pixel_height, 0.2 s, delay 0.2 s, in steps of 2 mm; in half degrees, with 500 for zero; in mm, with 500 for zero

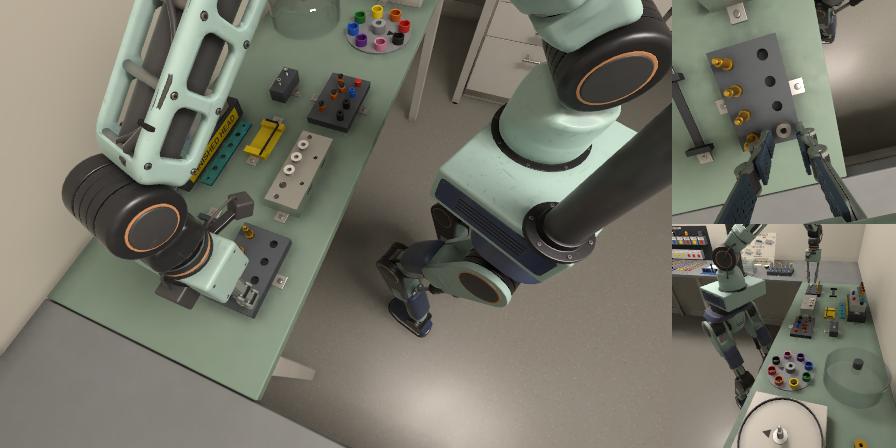R -182 505 130, -1 100 0, 93 1 -38, 31. Camera 1430, -5 90 44, 100 5 0

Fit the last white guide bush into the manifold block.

R238294456500500500500
